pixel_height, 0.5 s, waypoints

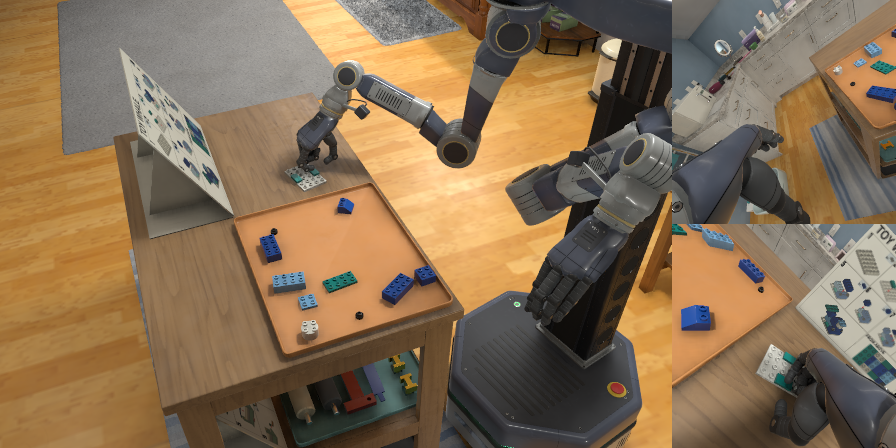R -83 907 1262, 5 100 2, -87 6 -49, 14, tips 17 27 106, 17 68 109, 7 44 74, -10 40 66, -21 39 59. L 317 740 673, 0 100 0, 85 0 53, 96, tips 15 12 123, 21 -106 124, 4 -106 125, -13 -107 122, -28 -104 102. Camera 920, -3 65 76, 100 5 0

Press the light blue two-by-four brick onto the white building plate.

R313172044500500500506t500495500i500503499m500500500r500500500l501500499 L559291180500500500500t500500500
